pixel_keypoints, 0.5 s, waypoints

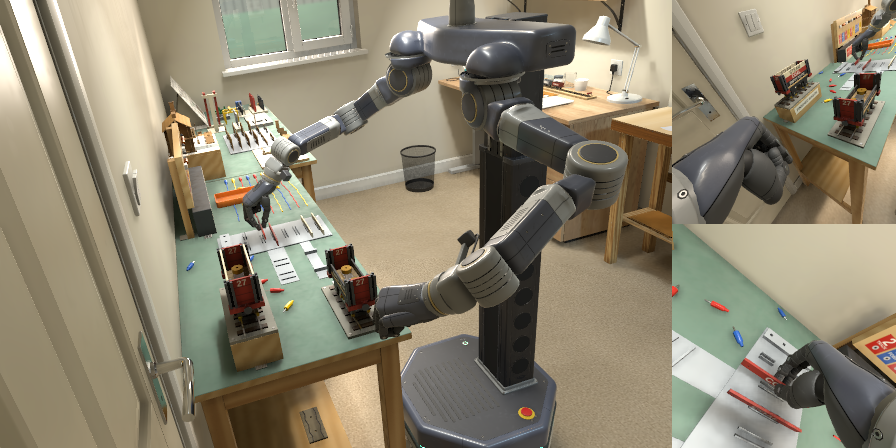R -229 2 1581, 11 90 43, -95 23 -23, 0, tips 15 40 124, 23 55 125, 6 55 125, -10 40 60, -21 40 54. L 105 181 923, -3 68 73, 97 20 -15, 0, tips 21 -44 81, 17 -48 125, 6 -44 74, -10 -40 66, -22 -39 60. Base. Camera 719, -11 -89 -43

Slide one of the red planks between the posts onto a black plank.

R430441431441499433433501433t501512496i499494498m500494497r500500497l500501498 L566592500t500500500i500500500m500500500r501500500l500500500 B500500500
